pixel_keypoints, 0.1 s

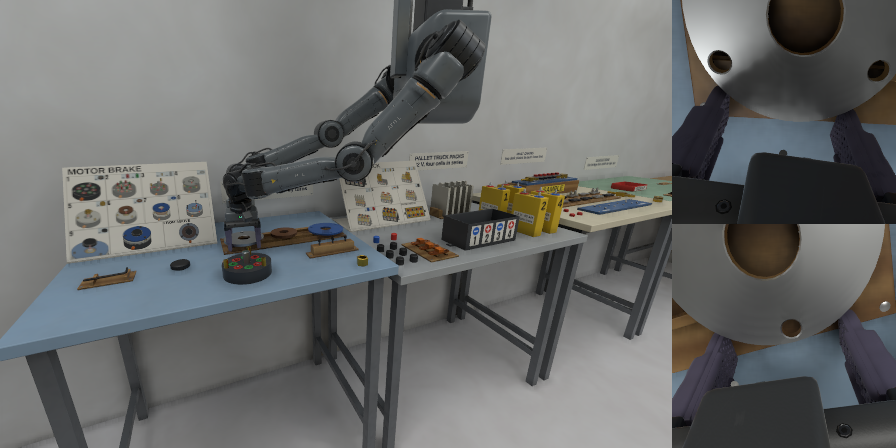R -336 27 1142, 3 98 21, -96 9 -27, 78. L -297 67 1019, -3 92 40, 96 -9 27, 78. Base. Camera 1238, 0 -95 -31

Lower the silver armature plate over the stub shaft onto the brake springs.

R404462494419509492394513494 L405477506422526506395530509 B500500500
